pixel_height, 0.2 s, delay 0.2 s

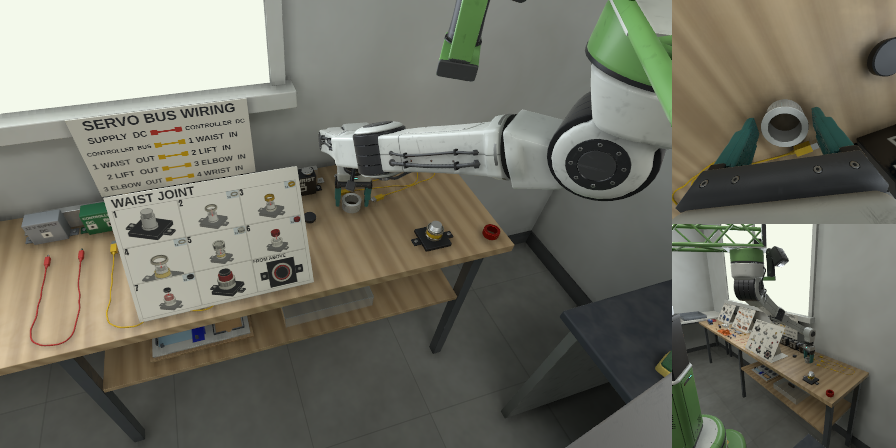R 83 869 926, 0 100 -1, -100 0 -3, 75. Base. Camera 895, 3 72 69, 100 -4 0

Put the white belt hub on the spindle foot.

R351201023500500500475 B500500500
